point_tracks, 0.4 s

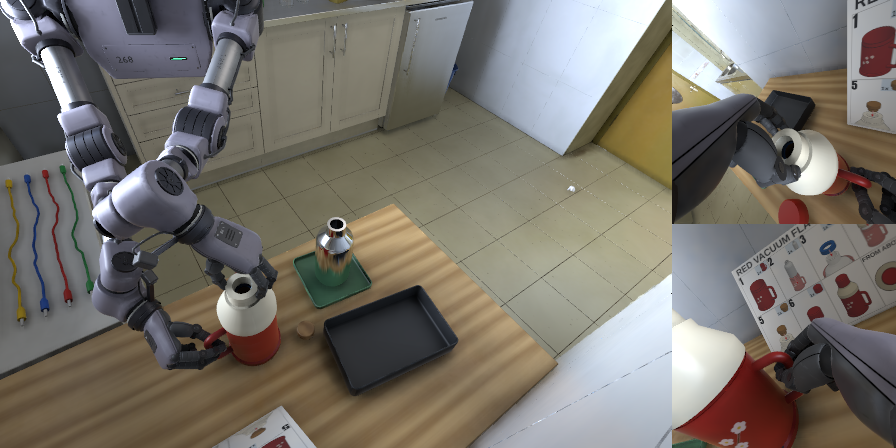R -229 239 694, 87 21 45, 16 74 -65, 0, tips 15 45 123, 21 52 125, 5 48 124, -12 43 56, -28 40 51. L -165 111 626, -7 67 74, -99 -12 2, 50, tips 14 -15 124, 23 -79 125, 5 -80 125, -12 -42 56, -28 -40 51. Base. Camera 776, 7 -67 -74
0: (149.9, 341.6, 0.639)
1: (217.9, 340.6, 0.700)
2: (217.3, 350.5, 0.687)
3: (0.015, 0.045, 0.123)
4: (0.021, 0.052, 0.125)
5: (0.005, 0.048, 0.124)
6: (-0.012, 0.043, 0.056)
7: (-0.028, 0.040, 0.051)
10: (231.1, 243.4, 0.537)
11: (221.6, 283.4, 0.626)
12: (260.6, 288.3, 0.625)
13: (0.014, -0.015, 0.124)
14: (0.023, -0.079, 0.125)
15: (0.005, -0.080, 0.125)
16: (-0.012, -0.042, 0.056)
17: (-0.028, -0.040, 0.051)
base: (0.000, 0.000, 0.000)

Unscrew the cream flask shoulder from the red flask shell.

0: (149.6, 341.6, 0.639)
1: (217.6, 340.4, 0.700)
2: (217.0, 350.3, 0.687)
3: (0.019, 0.066, 0.112)
4: (0.020, 0.038, 0.119)
5: (0.005, 0.037, 0.118)
6: (-0.012, 0.042, 0.056)
7: (-0.027, 0.040, 0.051)
10: (231.4, 243.2, 0.538)
11: (224.9, 288.5, 0.621)
12: (257.7, 282.8, 0.633)
13: (0.015, -0.015, 0.124)
14: (0.023, -0.080, 0.125)
15: (0.005, -0.081, 0.125)
16: (-0.012, -0.041, 0.056)
17: (-0.028, -0.040, 0.052)
